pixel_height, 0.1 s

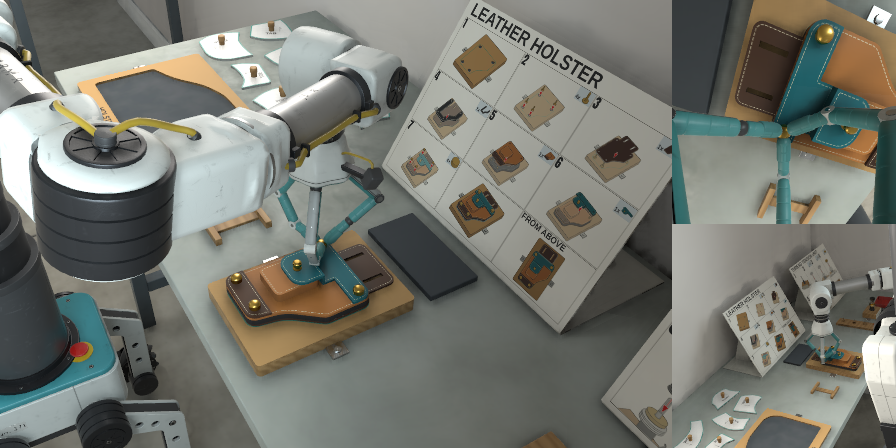R -19 683 738, 0 100 -3, -94 -1 -35, 8, tips 0 -9 164, 9 6 166, -10 5 168. Base. Camera 704, 0 64 76, 100 0 0

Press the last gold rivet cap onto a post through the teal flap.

R321255021508500499492t500510495i484491489m518491486 B500500500
